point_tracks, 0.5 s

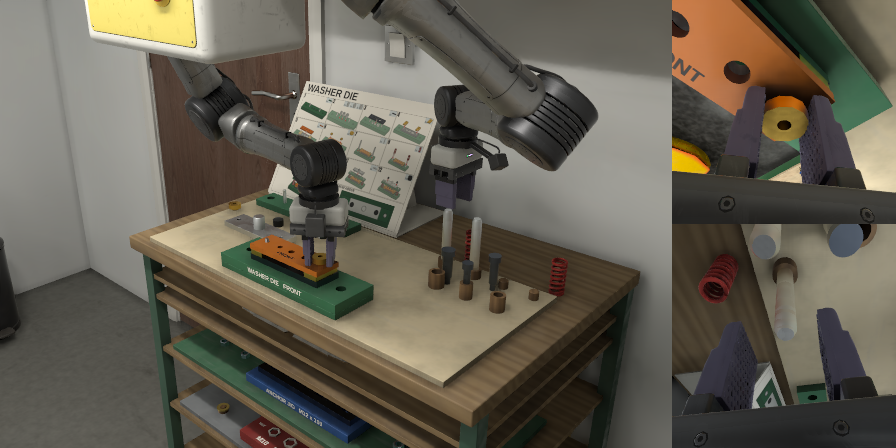R 222 -51 1315, 1 92 39, -69 29 -66, 44. L -28 57 1249, 1 92 39, 99 5 -14, 27. Base. Camera 635, -1 -92 -39
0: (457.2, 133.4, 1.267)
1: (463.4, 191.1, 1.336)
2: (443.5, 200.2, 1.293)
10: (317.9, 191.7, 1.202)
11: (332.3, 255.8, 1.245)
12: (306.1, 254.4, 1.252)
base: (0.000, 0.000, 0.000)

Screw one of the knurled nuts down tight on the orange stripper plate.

0: (457.2, 133.3, 1.267)
1: (463.4, 191.1, 1.336)
2: (443.5, 200.1, 1.293)
10: (318.3, 191.8, 1.202)
11: (322.8, 259.6, 1.232)
12: (317.2, 250.7, 1.266)
